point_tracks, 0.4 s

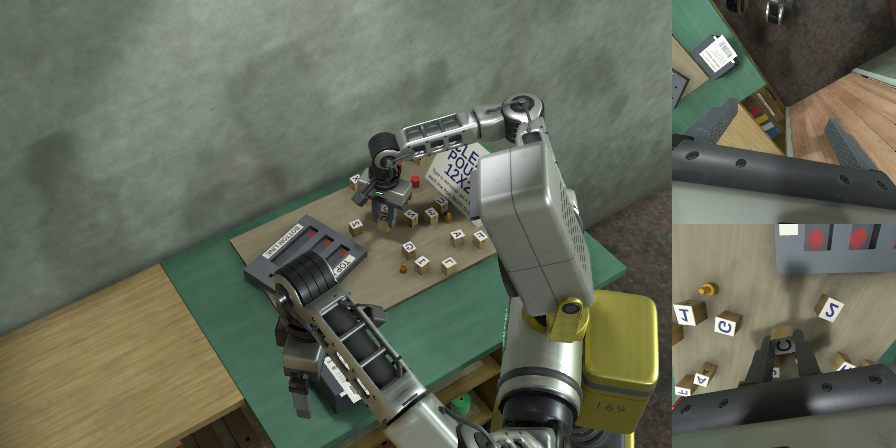R 109 -11 1877, 4 67 74, -88 -32 34, 25. L -30 211 1171, 4 67 74, -23 73 -65, 110. Base. Camera 1453, -4 -67 -74
0: (383.6, 180.2, 1.788)
1: (392.4, 221.2, 1.869)
2: (374.5, 214.8, 1.884)
10: (308.6, 322.8, 1.083)
11: (302.4, 412.9, 1.129)
12: (324.8, 335.1, 1.214)
base: (0.000, 0.000, 0.000)

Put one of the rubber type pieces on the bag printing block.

0: (368.7, 187.2, 1.764)
1: (371.3, 228.2, 1.846)
2: (367.4, 222.1, 1.859)
10: (308.4, 322.9, 1.083)
11: (302.3, 413.0, 1.129)
12: (324.6, 335.1, 1.214)
